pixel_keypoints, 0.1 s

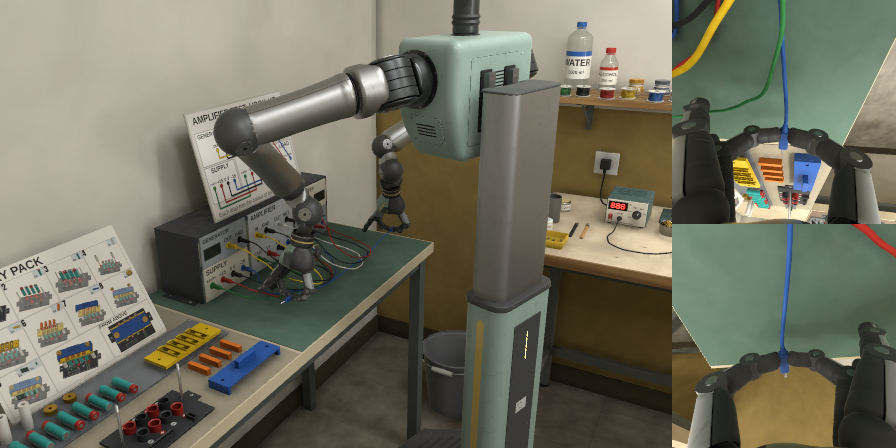R 184 23 2080, 5 81 58, -90 -21 38, 5, tips 0 -13 128, 23 87 141, 0 11 130, -23 89 140. L -116 193 1609, -19 96 22, 78 28 -56, 5, tips 0 13 128, 23 -87 141, 0 -10 130, -23 -86 142. Base. Camera 815, -3 -93 -36

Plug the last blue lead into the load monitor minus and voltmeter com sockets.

R560449491559496492554495489t500509495i500494503m500485491r500498501 L473517495465584498461580497t500489494i500504502m500519488r500498499 B500500500
